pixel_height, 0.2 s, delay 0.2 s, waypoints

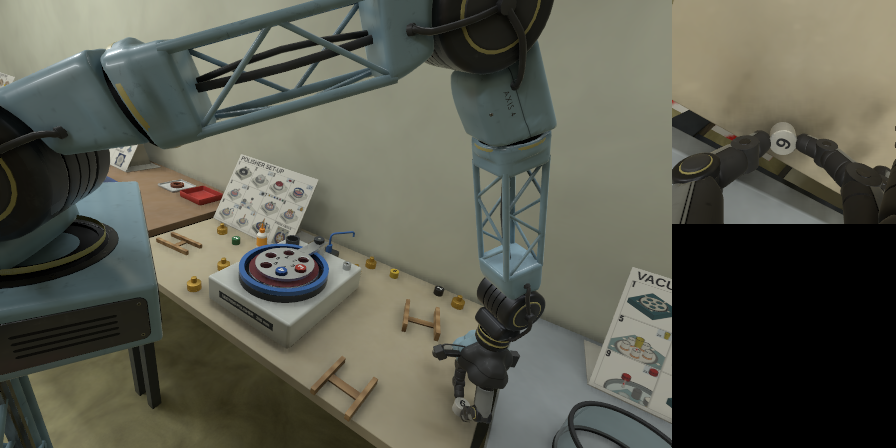R 355 597 487, 1 100 3, 2 -3 100, 25, tips 0 -26 175, 30 119 161, 0 22 177, -30 114 166. Base. Camera 630, 5 41 91, 99 -13 0

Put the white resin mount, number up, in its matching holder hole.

R461386065500500500485t500522491i500487508m500468485r500495504 B500500500
